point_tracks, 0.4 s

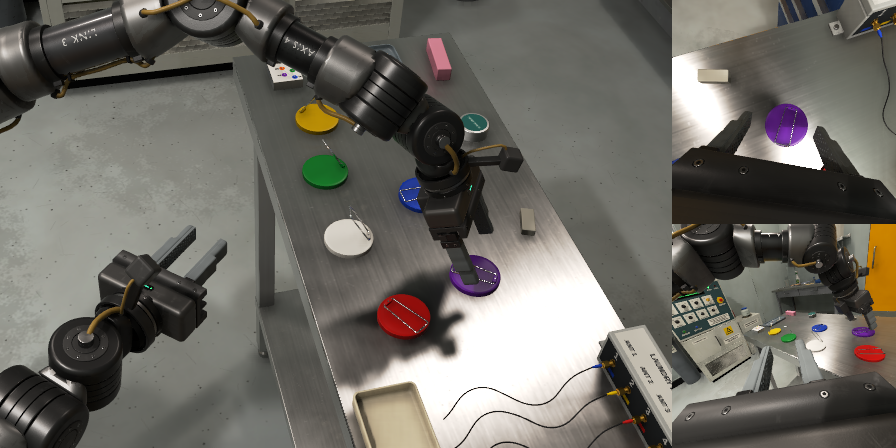R -155 24 1053, 46 -56 68, 88 37 -29, 33. L 190 35 1222, 38 73 57, -31 68 -66, 86. Camera 948, 5 -68 -73
0: (138.4, 308.6, 0.971)
1: (182.6, 235.0, 1.061)
2: (220.6, 252.3, 1.046)
10: (447.9, 182.2, 1.154)
11: (467.3, 277.6, 1.187)
12: (483.8, 222.3, 1.257)

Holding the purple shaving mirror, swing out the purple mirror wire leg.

0: (138.5, 308.8, 0.971)
1: (182.7, 235.2, 1.061)
2: (220.7, 252.5, 1.046)
10: (448.6, 192.2, 1.162)
11: (465.4, 287.6, 1.194)
12: (485.4, 233.1, 1.263)
